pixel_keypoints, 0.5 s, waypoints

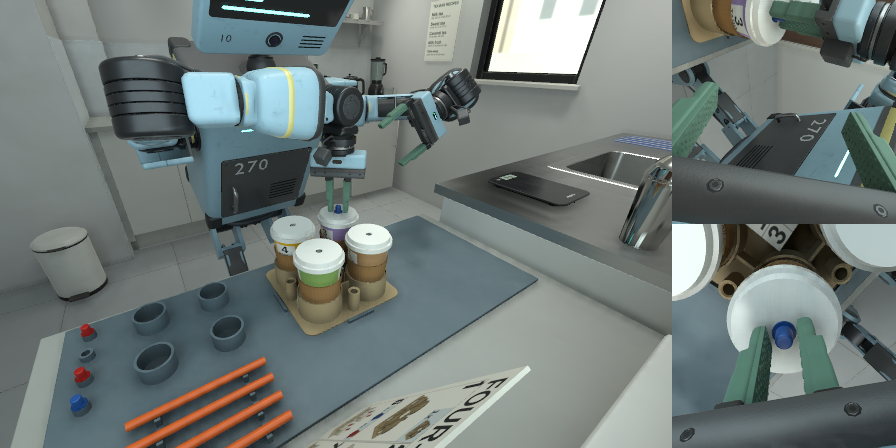R 5 -40 664, 0 88 47, -99 -7 11, 22. L 139 -191 710, -77 63 -5, -53 -69 -49, 97. Base. Camera 446, 1 -88 -48

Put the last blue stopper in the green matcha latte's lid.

R481375420495464424470463426 L595332500547349503566405498 B500500500
